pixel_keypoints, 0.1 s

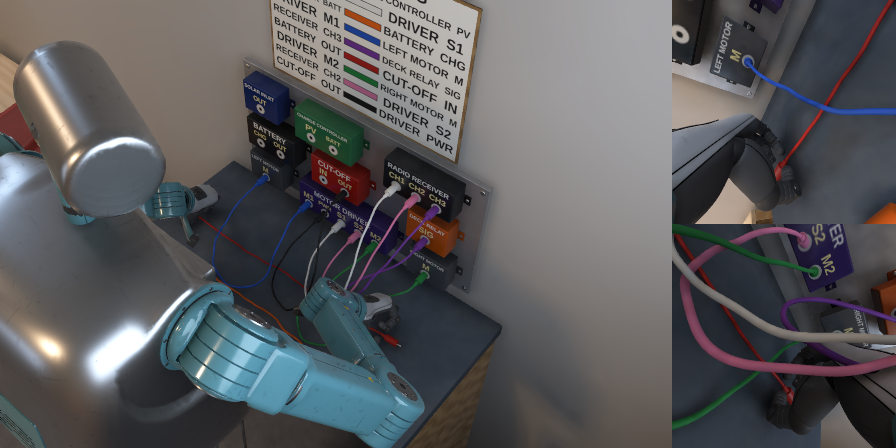R 95 222 1562, 31 78 55, 63 -60 49, 10, tips 17 29 106, 18 65 108, 6 44 74. L -306 -16 1774, -27 42 87, -63 60 -49, 9, tips 17 -30 106, 18 -65 108, 6 -43 74. Base. Camera 1308, 0 -67 -74

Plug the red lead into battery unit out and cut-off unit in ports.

R531601499543678498554658500t501500500i500500500m500500500 L369452501356496500367481502t500500500i500500500m500500501
